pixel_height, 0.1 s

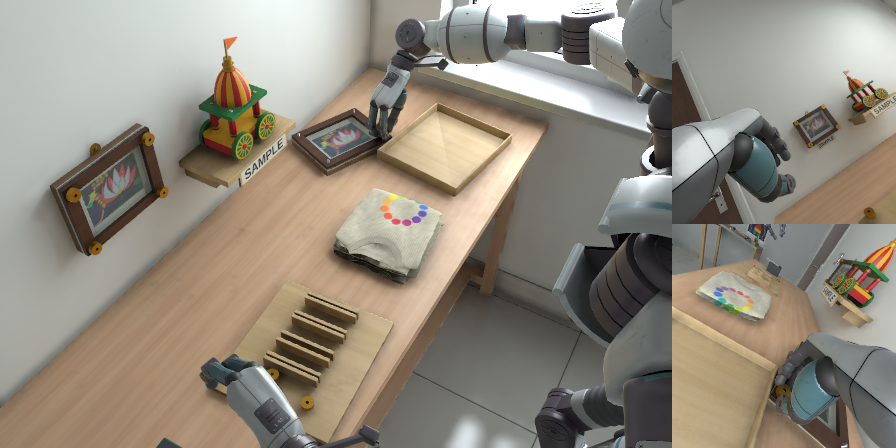R 123 1062 1429, -4 100 -5, -69 -6 -72, 13, tips 19 42 152, 34 75 154, 9 77 154. L -172 865 517, -56 64 53, 46 77 -44, 24, tips 21 -35 153, 30 -80 155, 6 -80 155. Base. Camera 1112, -1 71 71, 100 1 0

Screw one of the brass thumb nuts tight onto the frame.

R385128051500501500487t507525491i497488496m499487494 L229388247500500500499t500500500m500500500 B500500500
